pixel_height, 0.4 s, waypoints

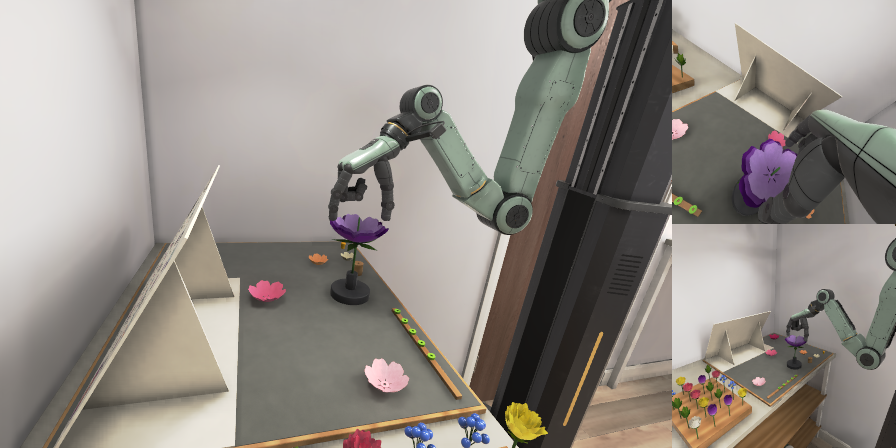R 68 185 662, 3 100 -8, -97 1 -26, 67, tips 20 -2 148, 20 115 149, 8 52 89, -13 49 79. Base. Camera 391, 3 31 95, 100 -9 0

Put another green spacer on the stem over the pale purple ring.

R371214216502499501489t500509500i500490500m500500501r500500500
